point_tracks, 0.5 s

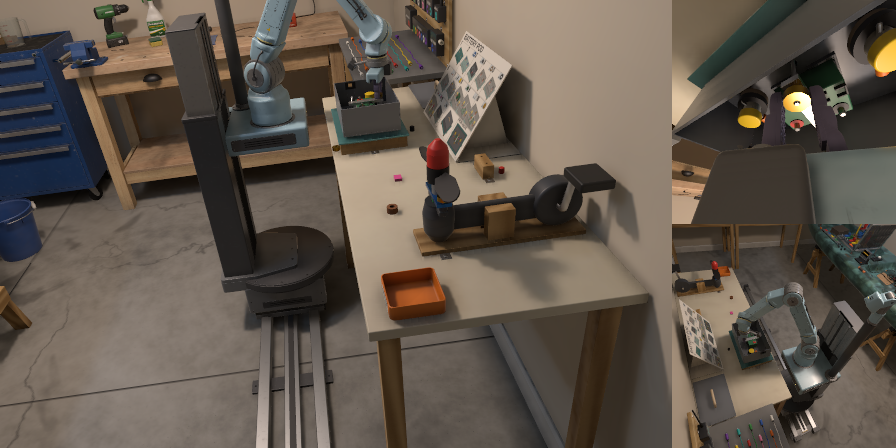R 141 -431 1787, 10 84 53, -27 53 -80, 24. Base. Camera 1539, -11 -85 -52
0: (376.0, 54.0, 1.724)
1: (379.7, 88.7, 1.805)
2: (376.9, 93.3, 1.769)
base: (0.000, 0.000, 0.000)

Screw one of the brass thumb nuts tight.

0: (378.8, 54.6, 1.714)
1: (384.1, 91.3, 1.778)
2: (378.1, 92.2, 1.777)
